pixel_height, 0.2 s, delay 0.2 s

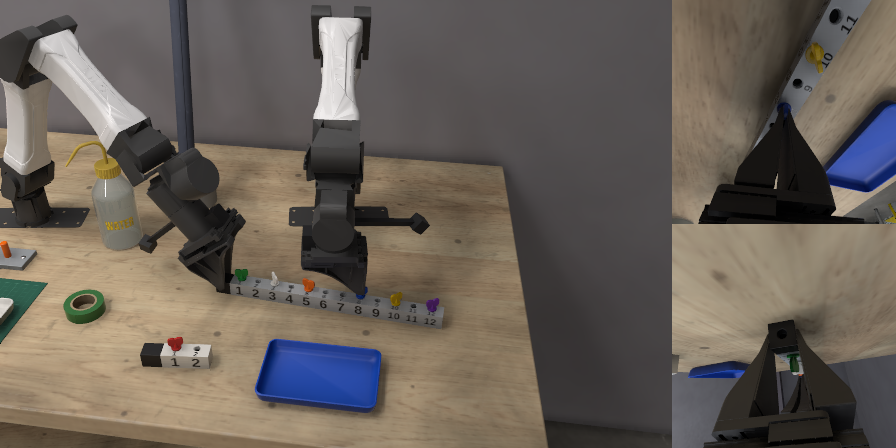R -185 690 833, 60 79 -14, 22 0 98, 25. L 48 665 784, -1 100 -1, 2 -1 -100, 2. Camera 710, 1 57 82, 100 -1 0

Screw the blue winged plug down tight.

R220278020500500500490 L359288045500468500530
